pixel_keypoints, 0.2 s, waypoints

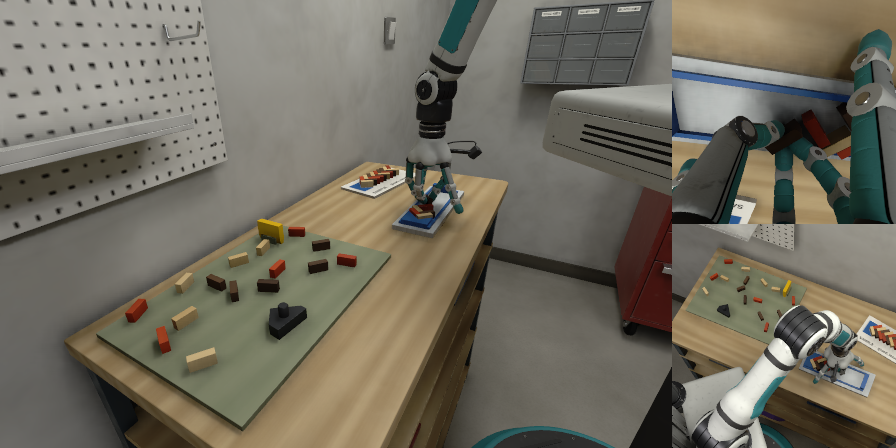R 224 -68 892, 3 90 44, -97 13 -20, 10, tips 0 -13 147, 97 -32 142, 7 10 147, -8 11 147, -93 -30 143. Base. Camera 1207, -3 -89 -45

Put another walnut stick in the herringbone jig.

R593391496592461495584464497t500508496i505498496m499494497r501494497l500500500 B500500500
